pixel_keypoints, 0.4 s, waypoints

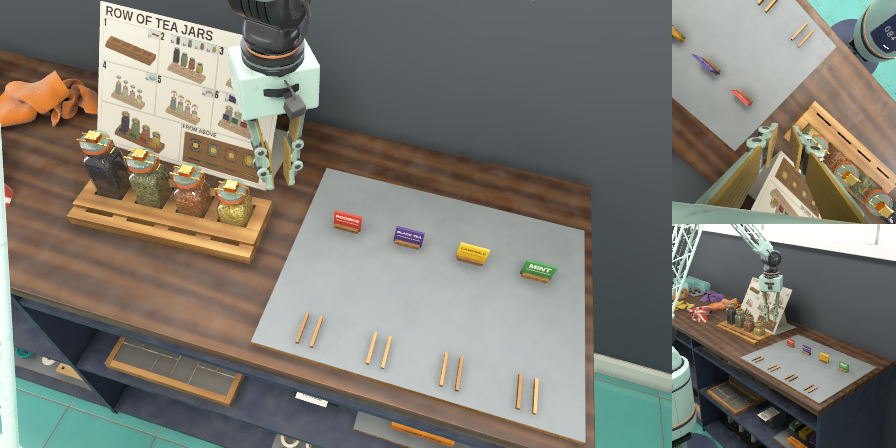R -103 -93 926, -6 62 78, -94 23 -25, 26. Base. Camera 1656, 4 -62 -78

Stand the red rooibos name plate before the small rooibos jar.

R483360514489424519474445506 B500500500
